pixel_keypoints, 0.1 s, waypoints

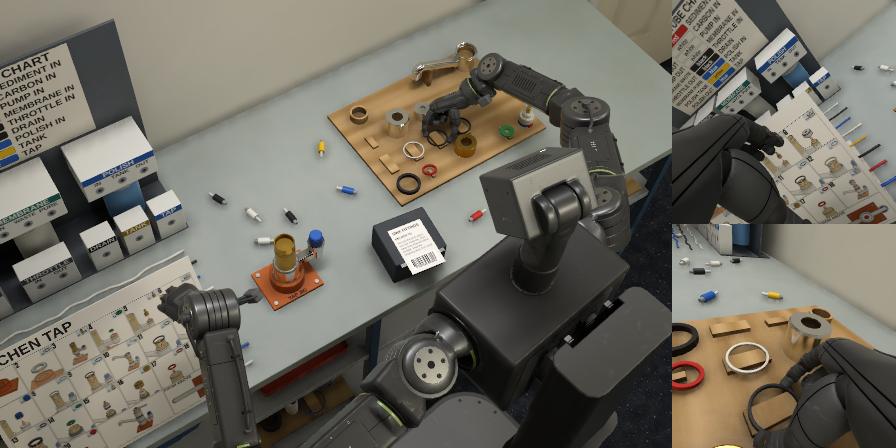R 237 -206 2024, -15 87 47, -95 -25 16, 29, tips 13 10 104, 13 67 105, 6 37 54, -8 33 49, -18 33 45. L -232 158 1447, 0 55 83, 65 64 -42, 81, tips 13 10 103, 18 -89 104, 3 -90 105, -11 -90 102, -24 -88 86. Base. Camera 1597, 1 -55 -83

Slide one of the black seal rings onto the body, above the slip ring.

R604291482600368483586362482t500509499i501492500m500501499r500500500l500501499 L351587500378671500344610500 B500501500
